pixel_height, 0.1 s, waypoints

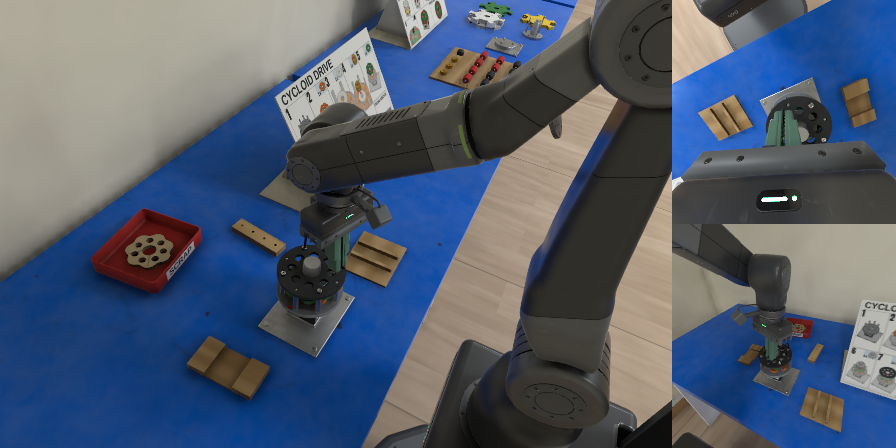R 54 579 515, 8 99 -9, -73 0 -69, 3. Base. Camera 736, 6 69 72, 100 -9 0

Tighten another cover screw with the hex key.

R336260158498502498497 B500500500
